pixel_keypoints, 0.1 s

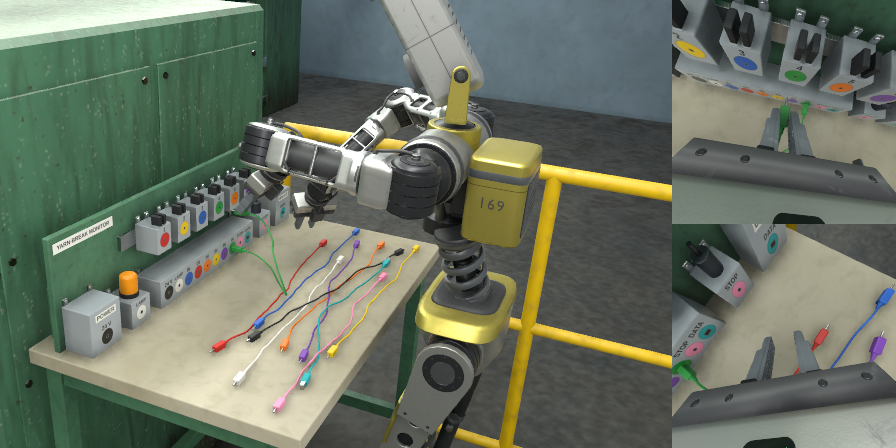R -85 -2 1900, -28 53 80, 91 -11 39, 29. L -225 -40 1698, -59 63 50, 38 -34 86, 13. Base. Camera 809, 6 -92 -38

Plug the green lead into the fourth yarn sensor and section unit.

R491456517478491522495491516 L432424504408472500405476507 B500500500
